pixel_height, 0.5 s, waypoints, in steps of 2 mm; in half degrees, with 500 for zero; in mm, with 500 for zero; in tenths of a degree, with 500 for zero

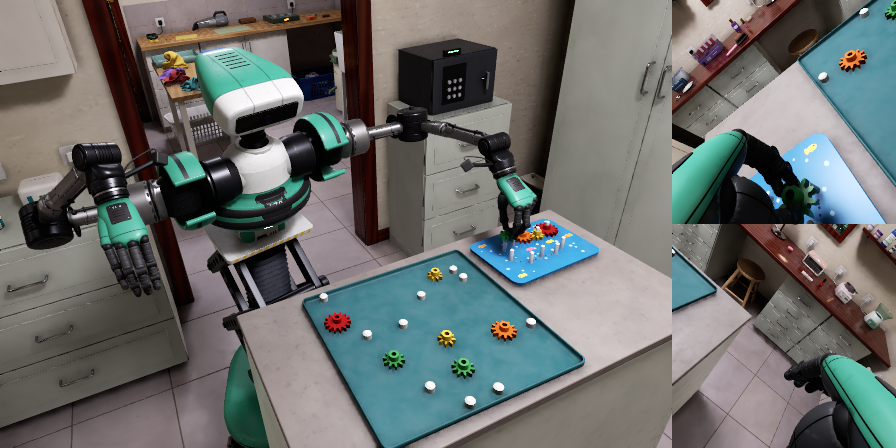R -392 517 723, -1 100 0, 50 0 -87, 96, tips 15 -12 123, 21 106 124, 4 106 125, -13 107 122, -28 104 102. L 401 697 1057, 0 100 0, -44 0 90, 13, tips 15 -32 124, 24 -61 126, 7 -59 124, -10 -43 56, -22 -42 51. Base. Camera 1665, -4 52 85, 100 7 0

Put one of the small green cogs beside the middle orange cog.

R145268574 L515223477500487499487t502493498i499505498m500501500r500500500l500500500 B500500500
